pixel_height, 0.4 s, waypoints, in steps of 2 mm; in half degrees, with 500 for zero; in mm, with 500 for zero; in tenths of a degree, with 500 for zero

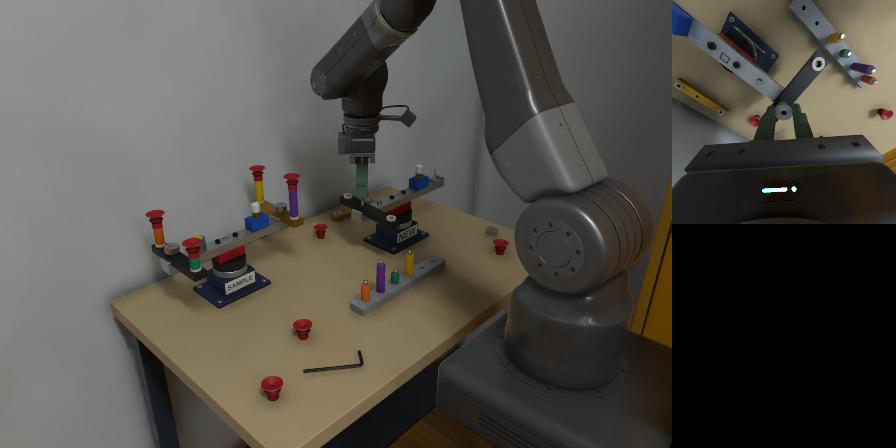R 43 428 1022, 0 100 0, -3 0 -100, 24. Base. Camera 1380, -1 44 90, 100 2 0

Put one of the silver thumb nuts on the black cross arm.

R361193471500500500477 B500500500
